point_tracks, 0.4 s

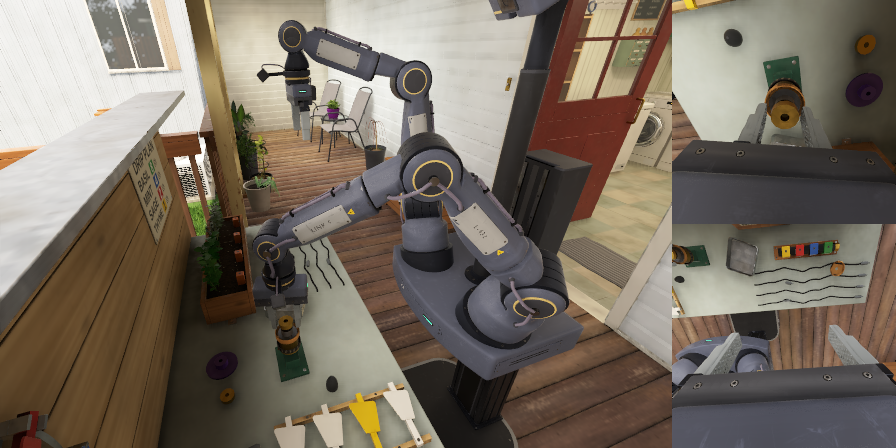R -97 -262 869, 3 87 50, -31 -47 83, 110. L -114 225 716, 3 86 50, -100 5 -4, 42. Base. Camera 690, -3 -87 -50
0: (296.5, 82.5, 0.809)
1: (305.8, 134.8, 0.815)
2: (295.7, 124.6, 0.923)
10: (279.2, 280.3, 0.656)
11: (271.8, 321.5, 0.715)
12: (298.9, 319.7, 0.717)
base: (0.000, 0.000, 0.000)

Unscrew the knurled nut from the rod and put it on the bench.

0: (296.7, 82.4, 0.809)
1: (305.9, 134.7, 0.815)
2: (295.7, 124.5, 0.923)
10: (279.0, 280.1, 0.656)
11: (277.5, 313.3, 0.736)
12: (293.4, 328.0, 0.696)
